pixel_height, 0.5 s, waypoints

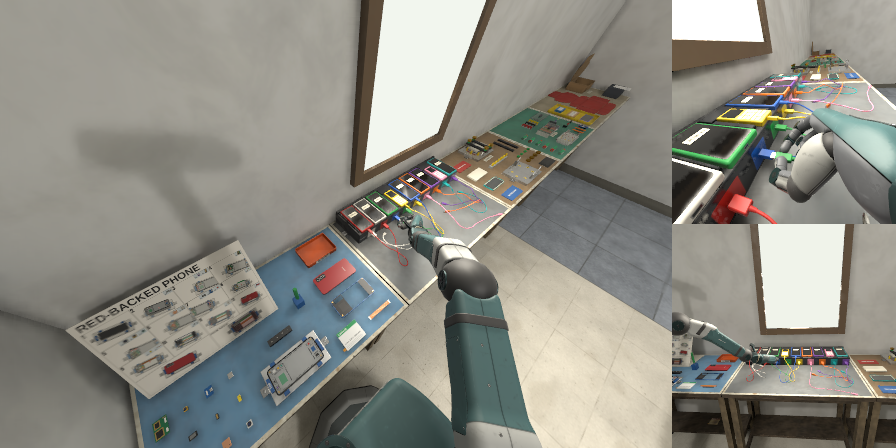R 298 771 661, -43 67 60, 81 -1 59, 2, tips 18 34 106, 20 57 108, 6 45 62. Base. Head 52 50. Camera 825, 0 77 64, 100 0 0

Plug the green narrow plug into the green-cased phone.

R398218059498497497499t501506497i500493496m500500500 B500500500
